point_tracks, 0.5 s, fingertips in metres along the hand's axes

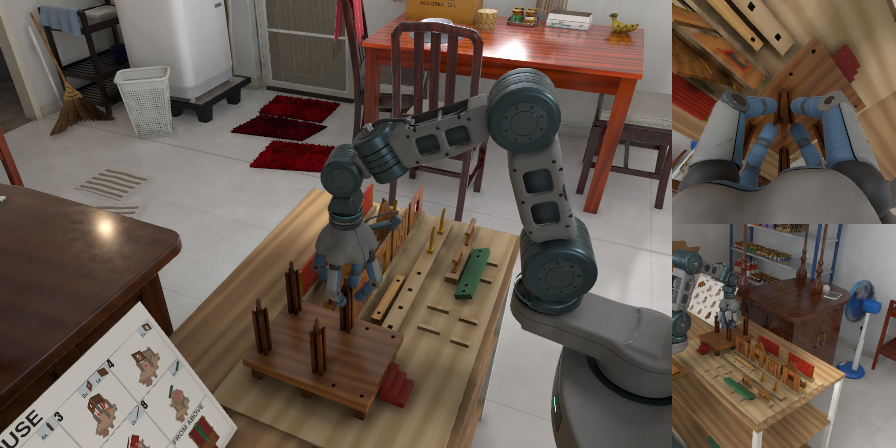R 21 127 1041, 2 82 57, -44 52 -73, 33, tips 0 -26 158, 26 0 157, 0 26 158, -26 0 157. Base. Camera 870, -2 -82 -57
0: (345.1, 238.4, 0.973)
1: (351.6, 280.5, 1.061)
2: (339.9, 297.3, 1.022)
3 thumb: (0.000, -0.026, 0.158)
4 index: (0.026, 0.000, 0.157)
5 middle: (0.000, 0.026, 0.158)
6 ring: (-0.026, 0.000, 0.157)
base: (0.000, 0.000, 0.000)

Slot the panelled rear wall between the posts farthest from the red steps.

0: (348.3, 206.8, 0.954)
1: (355.2, 252.5, 1.041)
2: (342.1, 268.2, 1.003)
3 thumb: (0.000, -0.026, 0.157)
5 middle: (0.000, 0.026, 0.157)
